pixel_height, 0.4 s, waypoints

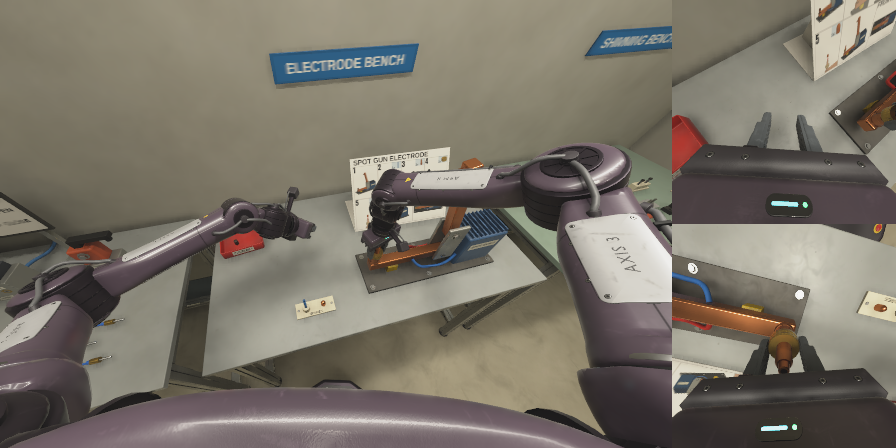R 134 627 402, 0 100 0, -84 0 -54, 41. L -95 570 466, 29 77 57, 89 0 -45, 36. Base. Head 2 50. Camera 764, 0 77 64, 100 0 0

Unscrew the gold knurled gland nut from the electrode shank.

R376251137500398499490 L306225194 B500500500
